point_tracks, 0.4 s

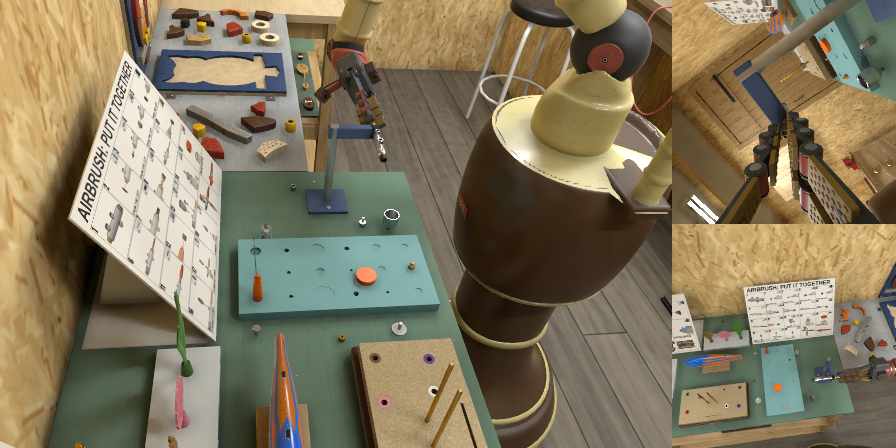R 65 -194 1010, 15 69 -71, 44 60 67, 7. Base. Camera 713, 10 -73 -68
0: (357.9, 86.4, 1.095)
1: (366.8, 113.7, 1.001)
2: (372.6, 124.4, 1.020)
base: (0.000, 0.000, 0.000)

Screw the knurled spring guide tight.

0: (356.8, 86.3, 1.096)
1: (360.2, 114.5, 1.001)
2: (376.7, 122.7, 1.019)
